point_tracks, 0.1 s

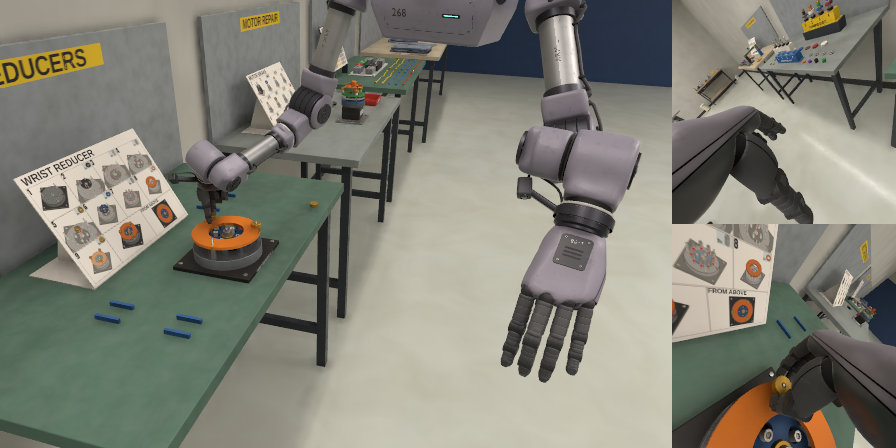R -343 -24 1322, -2 89 46, -18 -45 87, 25, tips 15 27 125, 22 66 126, 5 67 126, -12 43 55, -28 40 51. L 241 136 604, -2 89 46, 57 -36 73, 96, tips 15 12 123, 26 -105 124, 5 -106 125, -16 -106 122, -40 -102 103. Base. Camera 692, 3 -89 -46
0: (203.8, 172.7, 1.267)
1: (208.0, 217.8, 1.303)
2: (208.7, 210.6, 1.342)
3: (0.015, 0.027, 0.125)
4: (0.022, 0.066, 0.126)
5: (0.005, 0.067, 0.126)
6: (-0.012, 0.043, 0.055)
7: (-0.028, 0.040, 0.051)
10: (552.6, 249.2, 0.549)
11: (542.6, 309.7, 0.646)
12: (516.2, 359.7, 0.561)
13: (0.015, 0.012, 0.123)
14: (0.026, -0.105, 0.124)
15: (0.005, -0.106, 0.125)
16: (-0.016, -0.106, 0.122)
17: (-0.040, -0.102, 0.103)
base: (0.000, 0.000, 0.000)

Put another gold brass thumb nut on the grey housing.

0: (204.3, 172.6, 1.268)
1: (212.7, 217.5, 1.305)
2: (204.5, 210.6, 1.341)
3: (0.015, 0.023, 0.125)
4: (0.022, 0.070, 0.126)
5: (0.005, 0.070, 0.126)
10: (552.4, 249.2, 0.549)
11: (542.3, 309.8, 0.646)
12: (516.0, 359.7, 0.561)
